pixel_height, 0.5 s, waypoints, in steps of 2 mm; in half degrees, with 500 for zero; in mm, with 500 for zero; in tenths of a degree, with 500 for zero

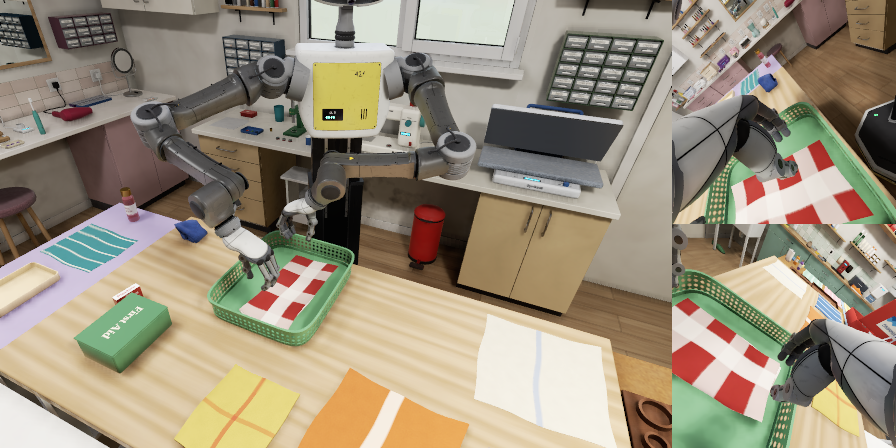R -182 668 756, 0 100 1, 91 0 -41, 41, tips 14 22 134, 25 80 136, 7 80 135, -11 80 131. L -94 667 952, 0 100 0, 91 -1 -41, 41, tips 14 -22 135, 25 -79 135, 7 -79 136, -11 -80 131. Base. Camera 1658, 1 55 83, 100 -2 0

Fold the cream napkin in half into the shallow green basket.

R326289507499500498520t498490500i500510500m500510500r500510500 L356244507501500502520t499510499i500490500m500490500r500490500 B500500500
